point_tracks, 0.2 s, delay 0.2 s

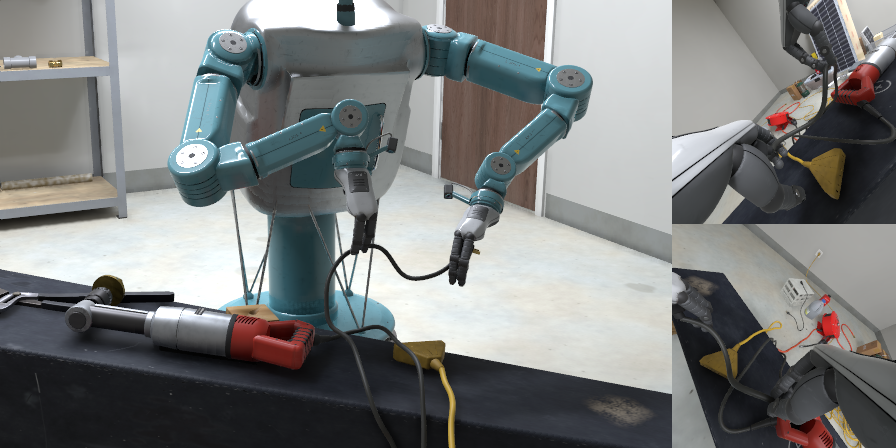R 44 36 1707, -5 86 51, 16 52 -84, 5, tips 14 32 126, 21 51 126, 2 54 128. L 228 96 1762, -19 98 10, 28 -4 96, 43, tips 15 -21 125, 20 -85 124, 4 -73 125. Camera 1101, 0 -96 -27
0: (364.0, 184.6, 1.645)
1: (358.4, 239.6, 1.717)
2: (360.9, 247.0, 1.696)
3: (0.014, 0.032, 0.126)
4: (0.021, 0.051, 0.126)
5: (0.002, 0.054, 0.128)
10: (471.1, 211.6, 1.750)
11: (460.7, 273.3, 1.793)
12: (455.1, 276.6, 1.732)
13: (0.015, -0.021, 0.125)
14: (0.020, -0.085, 0.124)
15: (0.004, -0.073, 0.125)

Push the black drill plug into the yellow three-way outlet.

0: (367.0, 179.5, 1.637)
1: (360.0, 233.7, 1.711)
2: (362.3, 240.1, 1.695)
3: (0.019, 0.066, 0.112)
4: (0.019, 0.033, 0.117)
5: (0.005, 0.039, 0.120)
10: (472.3, 184.8, 1.760)
11: (458.0, 248.4, 1.789)
12: (457.1, 247.4, 1.728)
13: (0.015, -0.020, 0.125)
14: (0.020, -0.079, 0.126)
15: (0.004, -0.072, 0.126)
